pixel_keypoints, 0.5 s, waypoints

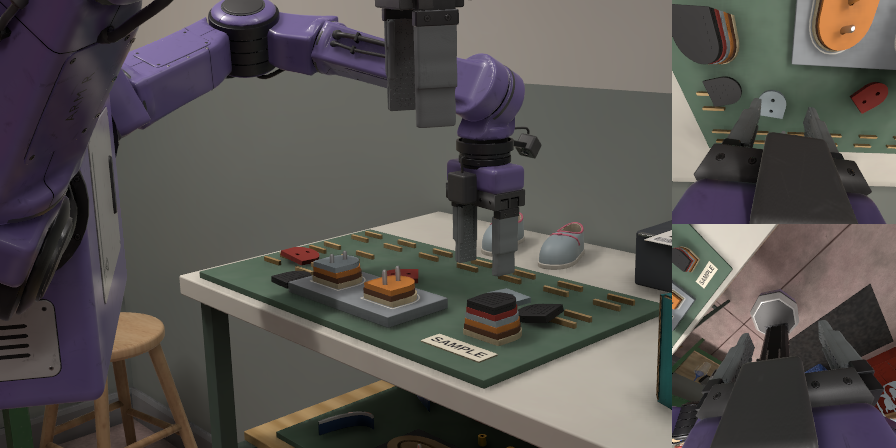R 65 -95 768, 4 97 24, 15 23 -96, 94. L 187 43 1230, 3 97 25, -52 -20 83, 63. Camera 1274, -4 -97 -24

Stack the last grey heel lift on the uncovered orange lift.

R577110500565306500598331500 L665420496645549496687571495
